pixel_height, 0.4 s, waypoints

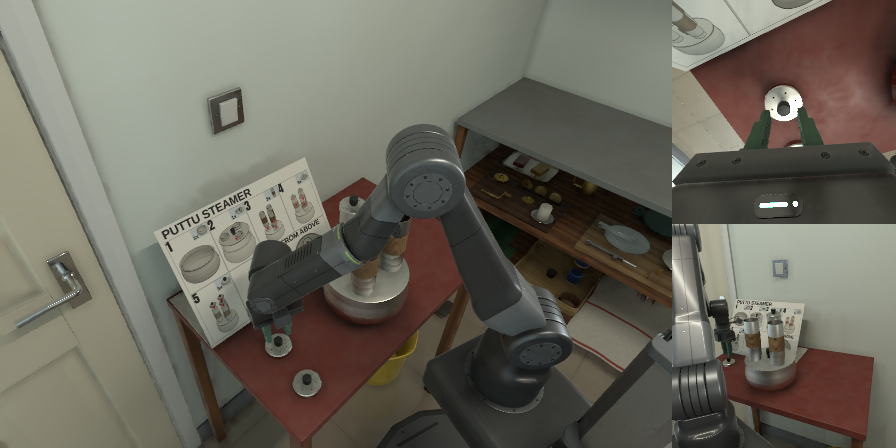R -94 857 580, 1 100 0, 88 -1 47, 34. Base. Camera 916, 3 67 74, 100 -4 0

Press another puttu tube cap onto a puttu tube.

R277332056500500500500 B500500500
